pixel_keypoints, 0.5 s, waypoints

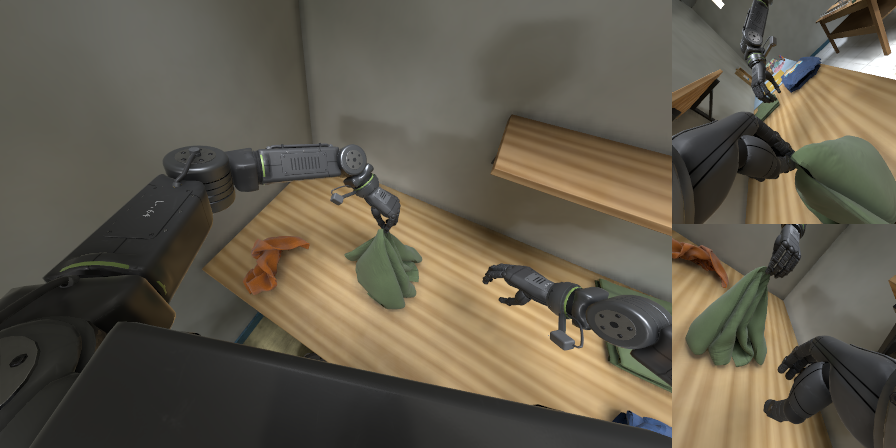R 378 156 530, -6 48 88, -43 -81 41, 36, tips 13 15 104, 18 64 105, 3 64 105, -11 64 102, -23 65 92. L 130 8 598, 15 64 76, -85 -30 43, 0, tips 13 -37 104, 19 -46 107, 5 -37 104, -11 -39 102, -23 -40 92. Base. Head 10 55. Camera 744, 0 -57 -82

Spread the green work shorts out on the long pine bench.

R684575537657618516639582530t500499501i501500501m500500500r500500500l500500500 L526460595527503579533506579t503474486i497519492m499507496r500499500 B500500500 E500500
